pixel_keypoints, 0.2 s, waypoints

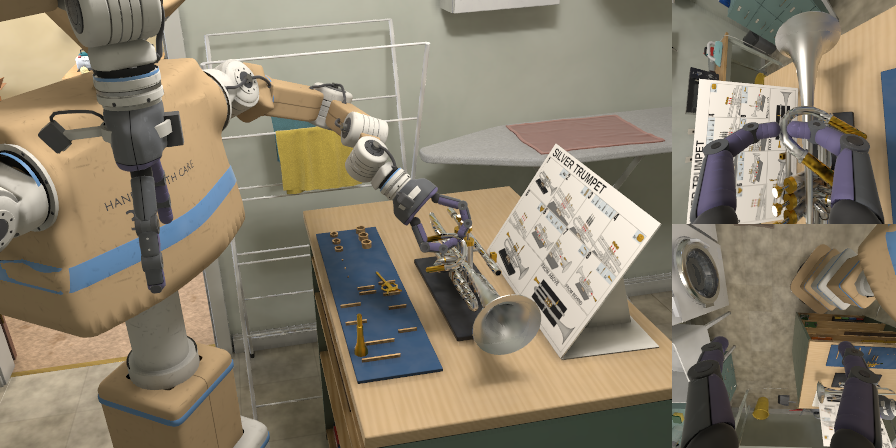R -182 18 674, 6 89 44, -17 -43 89, 126, tips 0 -74 146, 0 74 147. L 233 32 1204, 74 66 -12, -63 75 21, 6, tips 0 11 129, 0 -11 130. Base. Camera 784, -6 -89 -44

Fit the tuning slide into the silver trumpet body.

R303359500320577500329481500 L593455485636529484644519481t500485489i500523485 B500500500
